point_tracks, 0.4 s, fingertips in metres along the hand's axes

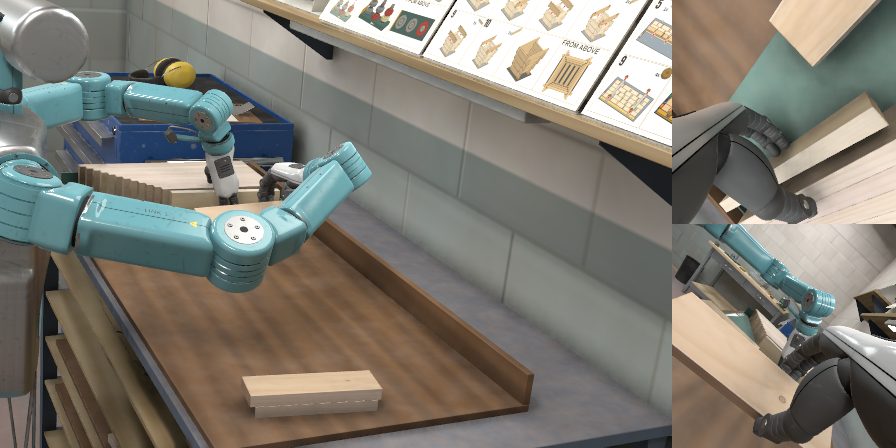R -112 -20 1846, -35 72 60, -44 -69 57, 51, tips 15 13 125, 20 79 125, 4 79 125. L -247 -61 2182, -18 32 93, -43 -87 22, 62, tips 15 -8 125, 21 -85 126, 5 -85 125. Base. Camera 696, 10 -95 -31
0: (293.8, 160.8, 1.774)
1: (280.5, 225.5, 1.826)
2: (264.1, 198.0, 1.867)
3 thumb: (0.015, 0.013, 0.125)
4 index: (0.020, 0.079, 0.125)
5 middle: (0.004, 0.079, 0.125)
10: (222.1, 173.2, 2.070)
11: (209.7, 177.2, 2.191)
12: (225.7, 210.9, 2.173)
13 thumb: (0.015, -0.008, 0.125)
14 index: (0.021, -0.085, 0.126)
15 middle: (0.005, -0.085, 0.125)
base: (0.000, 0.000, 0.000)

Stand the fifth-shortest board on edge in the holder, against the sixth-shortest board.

0: (283.8, 146.9, 1.780)
1: (262.3, 200.8, 1.851)
2: (250.9, 175.5, 1.875)
3 thumb: (0.018, 0.053, 0.114)
4 index: (0.020, 0.053, 0.119)
5 middle: (0.005, 0.064, 0.121)
10: (221.2, 170.6, 2.087)
11: (209.0, 174.8, 2.207)
12: (224.8, 208.2, 2.190)
14 index: (0.021, -0.085, 0.125)
15 middle: (0.004, -0.086, 0.125)
